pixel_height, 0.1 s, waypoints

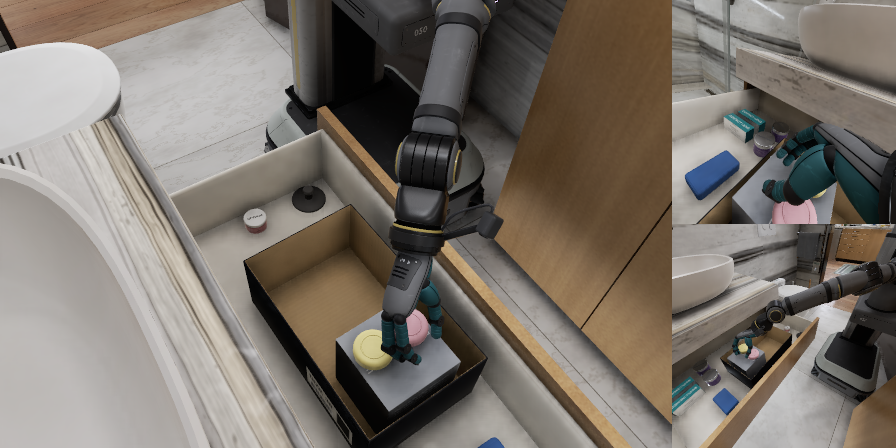R 106 653 313, 35 87 -35, -70 0 -71, 30, tips 13 18 104, 18 61 105, 3 61 105. Camera 827, 0 80 60, 100 0 0

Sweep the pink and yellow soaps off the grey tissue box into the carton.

R424349157500500500501t500500500i500500500m500500500
